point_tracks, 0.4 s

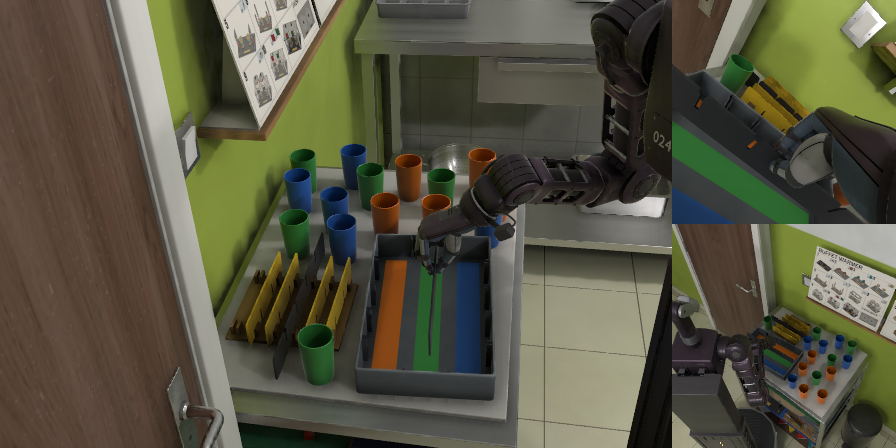R 159 70 1277, -8 82 57, -99 -15 8, 0, tips 13 31 103, 19 41 104, 5 41 104, -8 32 49, -18 34 44. Base. Camera 934, -7 -81 -58
0: (443.5, 204.7, 1.210)
1: (438.2, 266.8, 1.276)
2: (426.0, 264.9, 1.278)
3: (0.013, 0.031, 0.103)
4: (0.019, 0.041, 0.104)
5: (0.005, 0.041, 0.104)
6: (-0.008, 0.032, 0.049)
7: (-0.018, 0.034, 0.044)
base: (0.000, 0.000, 0.000)

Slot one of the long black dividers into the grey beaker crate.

0: (459.5, 208.6, 1.209)
1: (453.4, 270.7, 1.275)
2: (441.2, 268.8, 1.277)
3: (0.018, 0.063, 0.085)
4: (0.015, 0.025, 0.096)
5: (0.003, 0.025, 0.094)
7: (-0.018, 0.034, 0.043)
